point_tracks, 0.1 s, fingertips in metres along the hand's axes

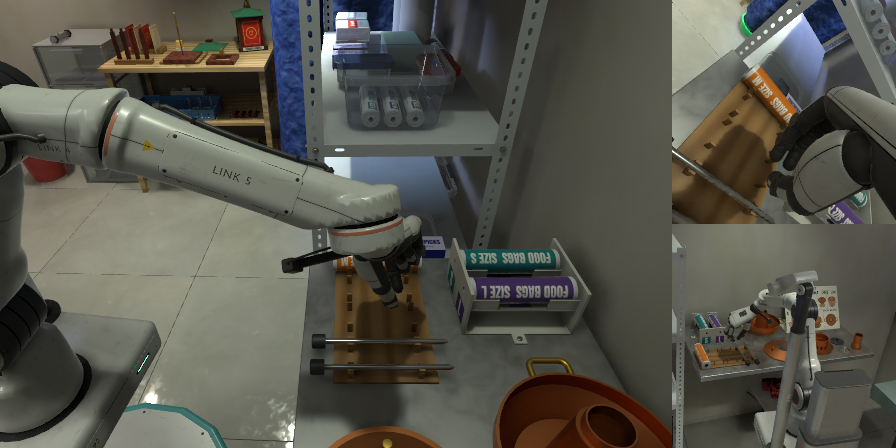R 95 119 755, 32 77 55, 1 -58 81, 11, tips 22 51 174, 33 84 176, 9 84 176, -14 57 90, -30 56 81. Base. Camera 653, -1 -81 -59
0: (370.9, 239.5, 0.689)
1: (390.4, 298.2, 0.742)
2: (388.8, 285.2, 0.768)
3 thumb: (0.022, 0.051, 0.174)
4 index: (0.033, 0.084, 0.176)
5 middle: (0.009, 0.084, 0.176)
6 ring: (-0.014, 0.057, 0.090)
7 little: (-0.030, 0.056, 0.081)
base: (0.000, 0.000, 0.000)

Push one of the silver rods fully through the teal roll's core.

0: (354.8, 256.2, 0.685)
1: (369.5, 314.1, 0.742)
2: (368.7, 302.2, 0.764)
3 thumb: (0.022, 0.050, 0.175)
4 index: (0.033, 0.085, 0.177)
5 middle: (0.009, 0.085, 0.177)
